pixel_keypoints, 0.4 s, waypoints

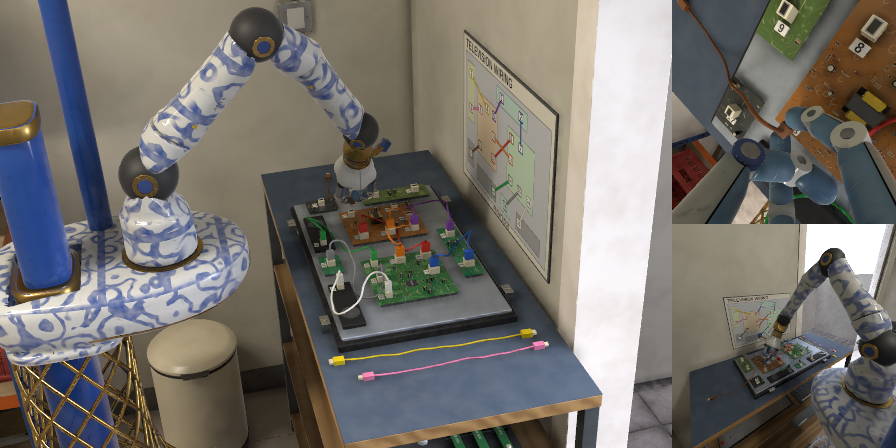R 35 -63 2089, -6 49 87, 24 85 -47, 19, tips 0 28 102, 12 3 148, -11 3 148. Base. Camera 1053, -6 -87 -49

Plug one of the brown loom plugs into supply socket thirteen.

R519416501513453500516465503i487498494m513498495 B500500500
